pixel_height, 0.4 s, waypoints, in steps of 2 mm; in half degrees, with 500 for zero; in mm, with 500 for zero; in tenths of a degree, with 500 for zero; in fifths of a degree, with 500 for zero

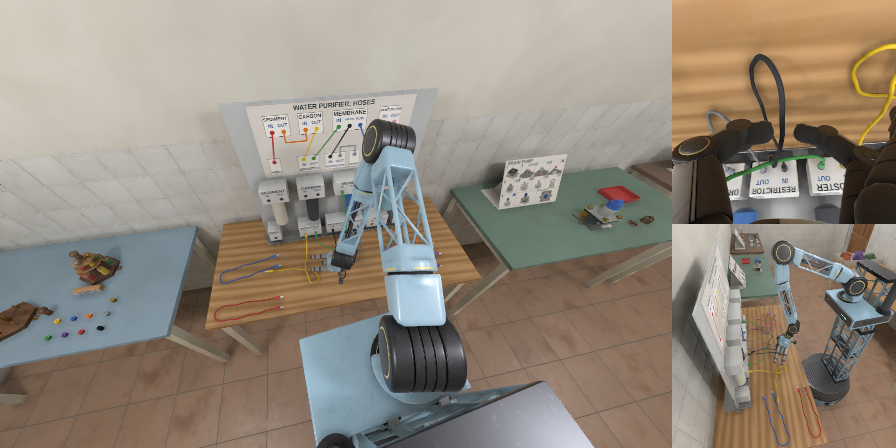R 6 1020 589, -7 90 43, -100 -6 -5, 22, tips 0 -24 157, 30 123 158, 0 21 159, -30 124 158. Base. Head -16 50. Camera 1893, 0 77 64, 100 0 0

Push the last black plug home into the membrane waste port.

R336262437500500500495t500502500i500502499m500496500r500501499 B500500500
